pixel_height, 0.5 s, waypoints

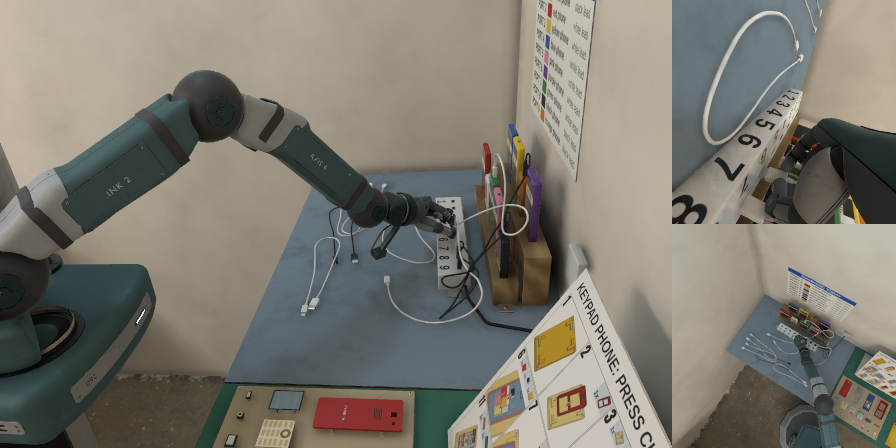R 195 547 977, 86 49 -10, 12 0 99, 4, tips 18 33 107, 18 58 109, 7 45 63. Base. Camera 606, -5 46 89, 99 11 0

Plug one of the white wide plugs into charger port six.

R458232049500500500496t502520488i504481487m500500500 B500500500
